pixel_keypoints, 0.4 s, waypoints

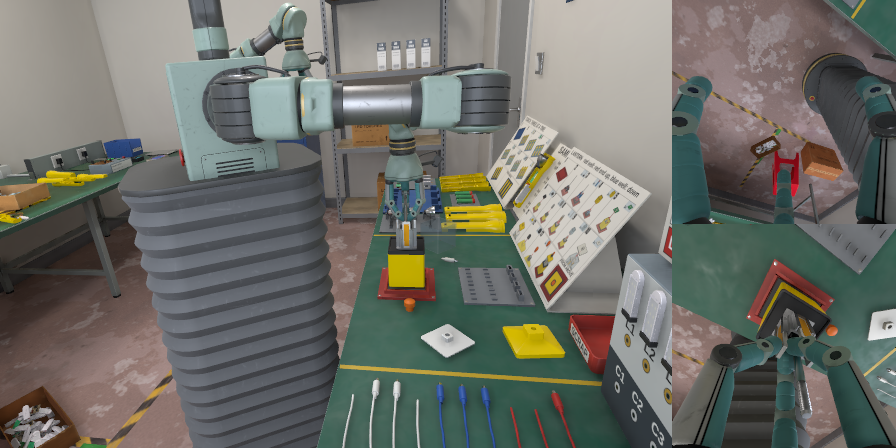R 168 -23 974, 11 93 36, -17 37 -91, 3, tips 0 -11 146, 7 6 146, -6 6 146. L -117 -411 1340, 8 93 37, 75 18 -63, 142, tips 0 82 147, 71 -41 147, -71 -41 147. Base. Camera 532, -8 -93 -37

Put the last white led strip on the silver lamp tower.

R566411500568481503568488496t500497500i503501500m497501500 L459255500481313500447313500 B500500500
